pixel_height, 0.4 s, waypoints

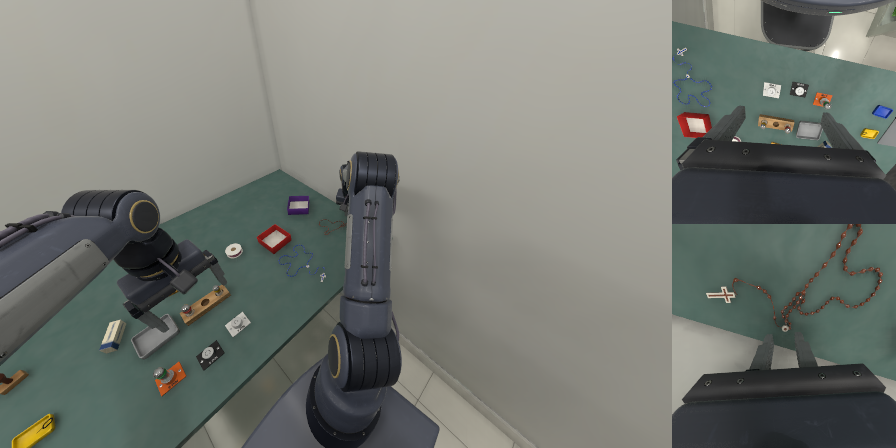R 64 626 700, 5 98 19, -96 0 26, 30. L -280 416 210, 0 100 0, -61 0 -79, 110. Camera 658, 0 70 71, 100 0 0

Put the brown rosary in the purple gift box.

R349216014 L193299242500500500500
